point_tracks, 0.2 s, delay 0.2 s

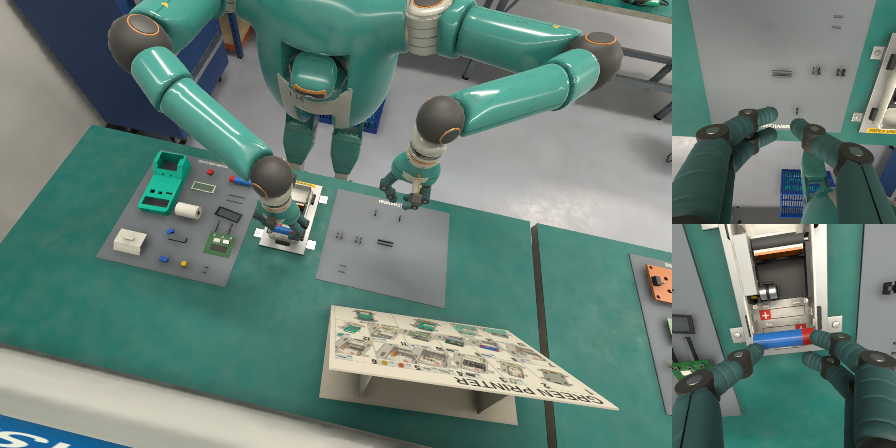R -128 11 769, -8 39 92, 96 29 -4, 41, tips 0 -29 145, 12 33 147, -12 25 145. L 142 -55 709, -8 45 89, -98 -22 2, 12, tips 0 15 146, 12 -14 147, -12 -14 147. Base. Camera 761, 8 -46 -89
0: (276.9, 205.5, 0.659)
1: (269.3, 224.1, 0.770)
2: (293.6, 231.4, 0.768)
3: (0.000, -0.029, 0.145)
4: (0.012, 0.033, 0.147)
5: (-0.012, 0.025, 0.145)
10: (416.4, 164.6, 0.602)
11: (392.7, 196.5, 0.709)
12: (406.9, 199.6, 0.709)
13: (0.000, 0.015, 0.146)
14: (0.012, -0.014, 0.147)
15: (-0.012, -0.014, 0.147)
base: (0.000, 0.000, 0.000)

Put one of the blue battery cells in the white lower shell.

0: (277.3, 207.7, 0.667)
1: (272.6, 226.6, 0.778)
2: (290.8, 232.2, 0.776)
3: (0.000, -0.024, 0.144)
4: (0.012, 0.025, 0.145)
5: (-0.012, 0.026, 0.145)
10: (416.3, 164.5, 0.602)
11: (392.6, 196.4, 0.709)
12: (406.9, 199.6, 0.709)
13: (0.000, 0.015, 0.145)
